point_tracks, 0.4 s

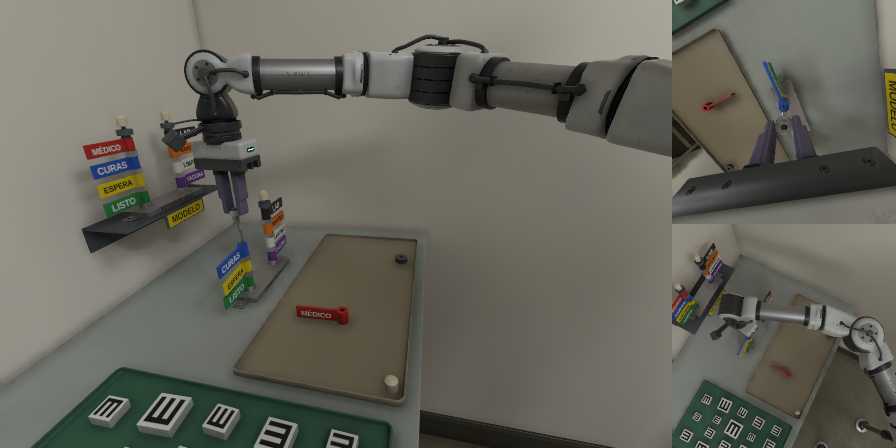R -186 -32 603, 6 92 38, -90 -12 41, 22. Camera 381, -5 -92 -38
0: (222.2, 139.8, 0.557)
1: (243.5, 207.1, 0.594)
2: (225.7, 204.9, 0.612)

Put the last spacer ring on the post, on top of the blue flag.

0: (223.3, 146.2, 0.561)
1: (239.5, 211.9, 0.603)
2: (231.2, 210.9, 0.611)
